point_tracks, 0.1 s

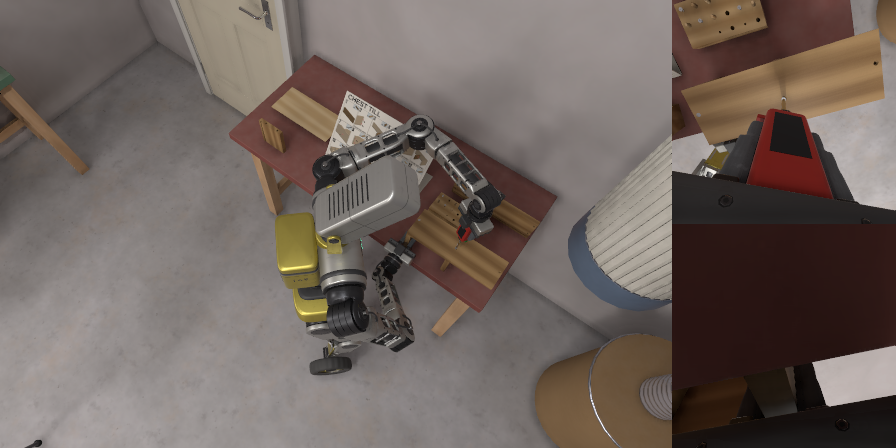R 294 27 1654, 59 -80 11, -79 -55 29, 18. L 415 20 1400, 2 42 91, 38 84 -39, 42. Base. Camera 1580, -2 -43 -90
0: (395.1, 256.2, 1.640)
1: (418.0, 233.1, 1.648)
2: (409.5, 227.5, 1.659)
10: (476.7, 212.8, 1.291)
11: (471.3, 237.8, 1.388)
12: (461.6, 221.3, 1.412)
base: (0.000, 0.000, 0.000)

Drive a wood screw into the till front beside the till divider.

0: (395.1, 256.4, 1.641)
1: (415.9, 231.9, 1.650)
2: (411.4, 228.9, 1.656)
10: (475.6, 215.1, 1.306)
11: (469.5, 238.8, 1.404)
12: (461.6, 225.0, 1.425)
